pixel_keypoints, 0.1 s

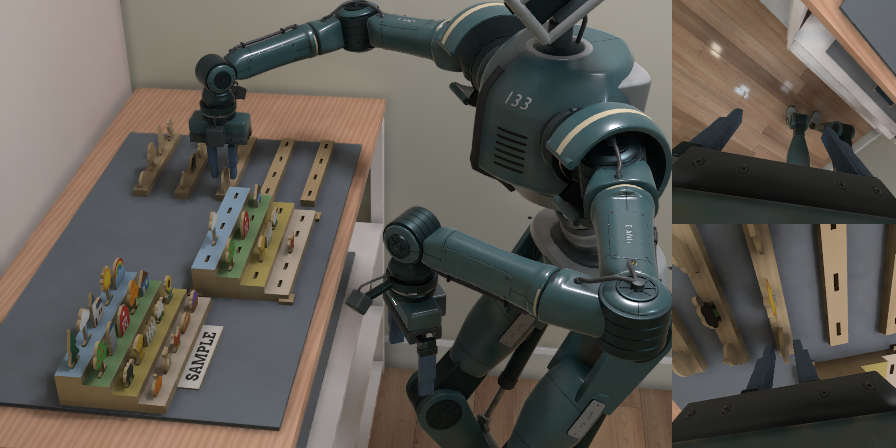R -218 -103 2189, 3 84 54, 99 6 -14, 26. L 105 191 1575, 2 85 53, -29 -50 82, 110. Base. Camera 1129, -2 -85 -53

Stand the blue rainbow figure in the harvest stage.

R384347503381428503397430503 L574597500 B500500500
